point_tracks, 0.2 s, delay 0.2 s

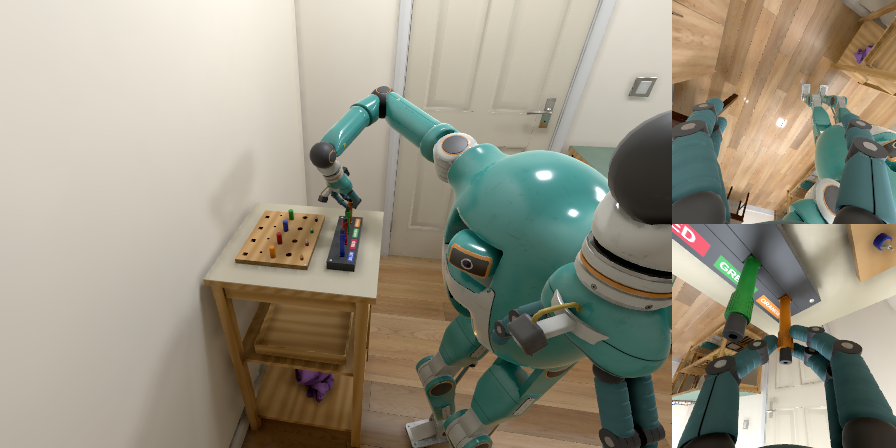R 47 -67 1130, 35 51 78, -73 -38 57, 10, tips 0 -14 145, 12 14 146, -12 12 147. L 205 164 333, 1 83 56, -26 -54 80, 126, tips 0 75 145, 12 -74 147, -12 -74 147. Base. Camera 1525, -1 -83 -55
0: (336.6, 179.8, 1.036)
1: (353.0, 204.0, 1.122)
2: (346.1, 200.8, 1.139)
3: (0.000, -0.014, 0.145)
4: (0.012, 0.014, 0.146)
5: (-0.012, 0.012, 0.147)
10: (603.1, 306.6, 0.266)
11: (501.3, 333.9, 0.392)
12: (620.5, 481.0, 0.274)
13: (0.000, 0.075, 0.145)
14: (0.012, -0.074, 0.147)
15: (-0.012, -0.074, 0.147)
base: (0.000, 0.000, 0.000)

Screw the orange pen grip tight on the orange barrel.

0: (329.6, 172.6, 1.078)
1: (348.7, 203.7, 1.123)
2: (349.0, 200.6, 1.140)
3: (0.000, 0.016, 0.128)
4: (0.012, -0.011, 0.134)
5: (-0.012, -0.010, 0.135)
10: (603.3, 306.2, 0.266)
11: (501.4, 333.6, 0.392)
12: (620.6, 480.6, 0.274)
